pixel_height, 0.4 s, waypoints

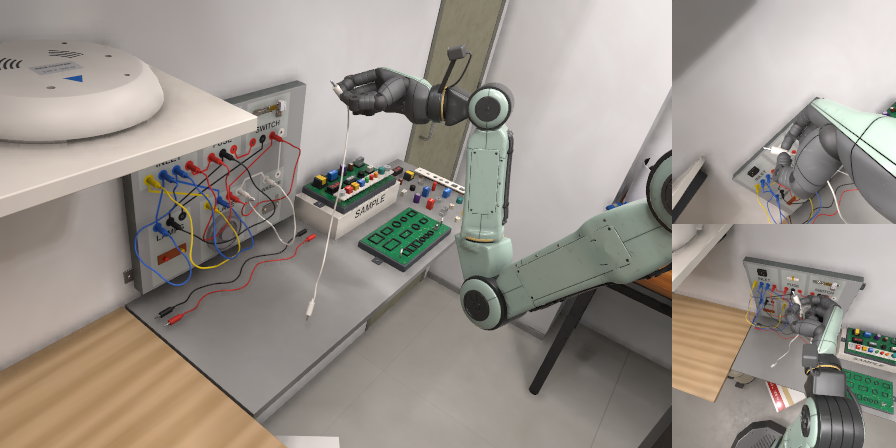R 45 321 878, -94 24 -26, -25 4 97, 0, tips 22 42 128, 25 66 131, 8 54 75, -14 52 67. Base. Camera 790, 7 55 83, 99 -13 0

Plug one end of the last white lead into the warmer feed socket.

R348140363458524490501t501505498i501494498m500500500r500500500 B500500500
